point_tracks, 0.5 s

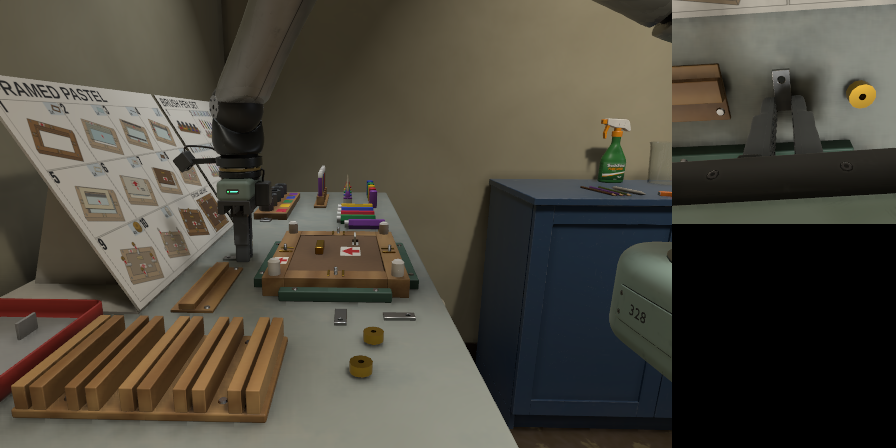R -146 45 692, 0 97 23, 0 -23 97, 13. Base. Camera 219, 0 -97 -23
0: (239.6, 176.1, 0.664)
1: (241.3, 254.3, 0.676)
2: (245.5, 248.2, 0.708)
base: (0.000, 0.000, 0.000)

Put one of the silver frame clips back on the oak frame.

0: (245.0, 143.0, 0.649)
1: (247.3, 222.6, 0.667)
2: (249.9, 219.7, 0.687)
